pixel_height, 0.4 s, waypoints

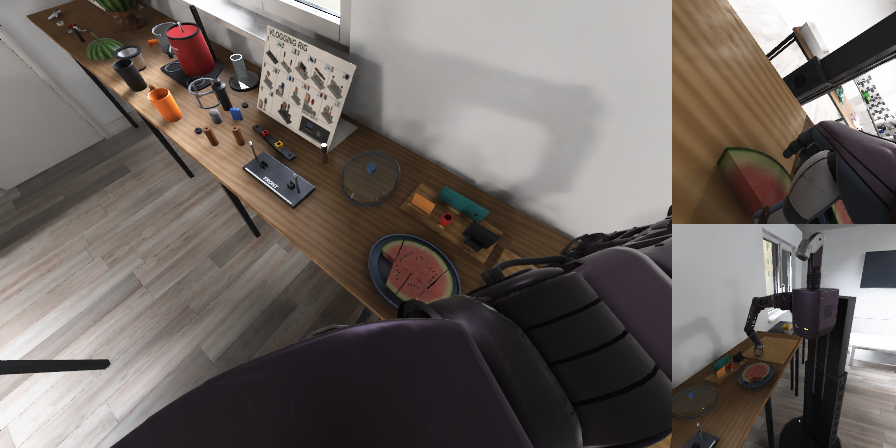R 460 641 142, -17 97 17, -70 0 -71, 42, tips 13 2 105, 13 76 106, 5 36 62, -8 34 55, -18 33 50. Base. Head -19 61. Camera 693, 0 88 48, 100 0 0

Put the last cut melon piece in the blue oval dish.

R509295039500500500493t500505500i500495500m500500500r500500500l500500500 B500500500 E500499
